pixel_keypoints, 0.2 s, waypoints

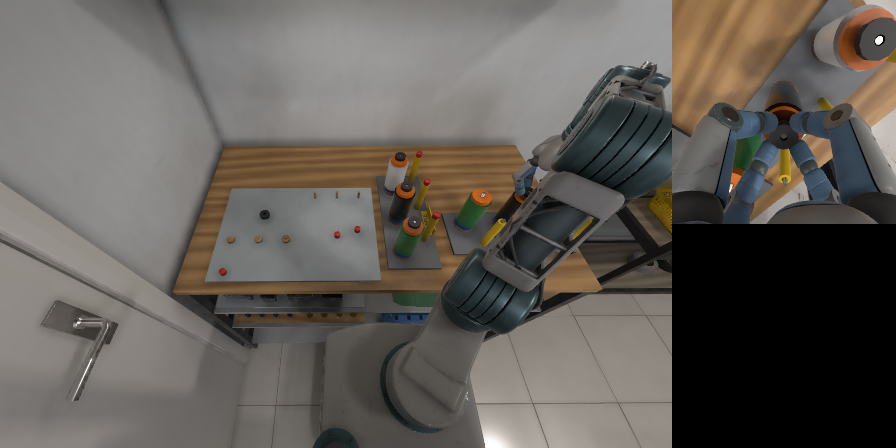R 514 -89 699, 0 57 82, -7 82 -57, 26, tips 0 -22 157, 22 0 157, 0 22 157, -23 0 157. Base. Head 2 55. Camera 687, 0 -57 -82

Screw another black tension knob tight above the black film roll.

R724395500691442495695455505t500499500i501500499m500501500r499500500 B500500500
